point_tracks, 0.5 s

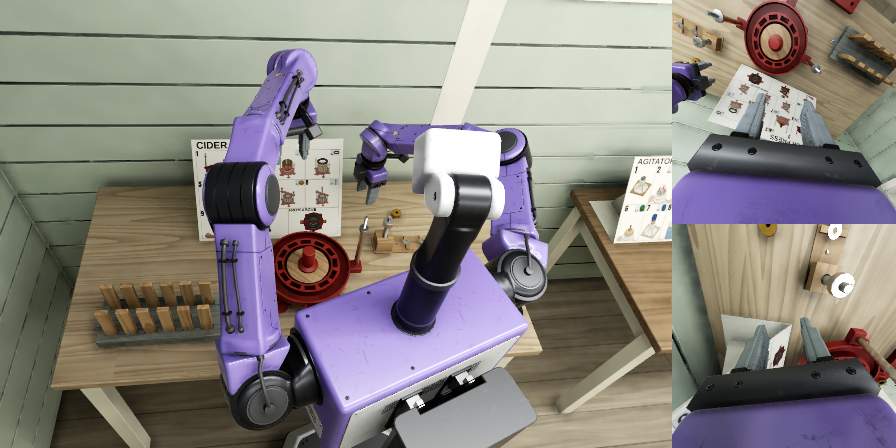R 87 -88 1413, -9 62 78, 43 73 -53, 45. L -100 -152 1073, -9 62 78, -93 23 -30, 49. Base. Camera 1198, 9 -62 -78
0: (371.5, 162.3, 1.320)
1: (360.0, 184.4, 1.431)
2: (370.6, 200.3, 1.396)
10: (290.3, 109.1, 0.980)
11: (273.7, 156.2, 1.063)
12: (304.1, 150.3, 1.083)
base: (0.000, 0.000, 0.000)

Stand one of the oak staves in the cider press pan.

0: (371.2, 162.3, 1.320)
1: (359.8, 184.5, 1.430)
2: (370.4, 200.3, 1.396)
10: (263.3, 142.8, 0.999)
11: (252.2, 182.2, 1.091)
12: (276.6, 184.4, 1.094)
